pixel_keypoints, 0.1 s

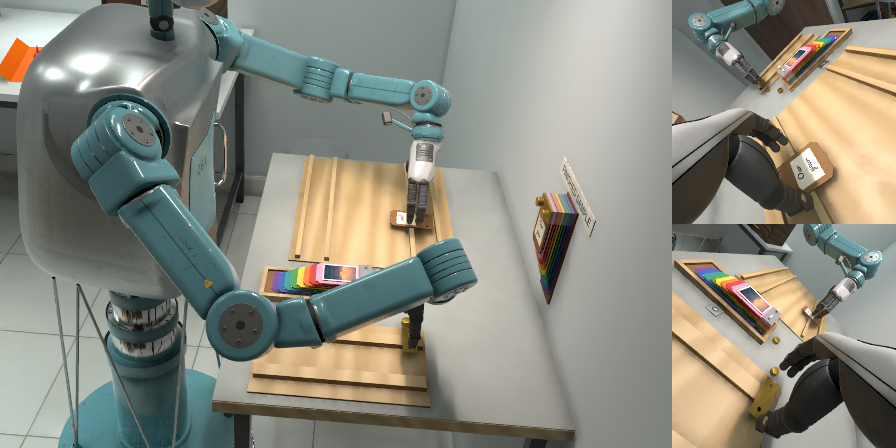R 124 161 1131, -7 82 56, 4 -56 83, 65, tips 15 7 125, 21 87 126, 4 86 125. L 157 -36 1434, -8 82 56, 5 -56 83, 70, tips 15 -4 125, 21 -89 126, 4 -89 125. Base. Camera 808, 7 -82 -56

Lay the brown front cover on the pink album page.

R585559500t500500500i500500500m500500500 L585398500576456502577493498t500500500i500500500m500500500
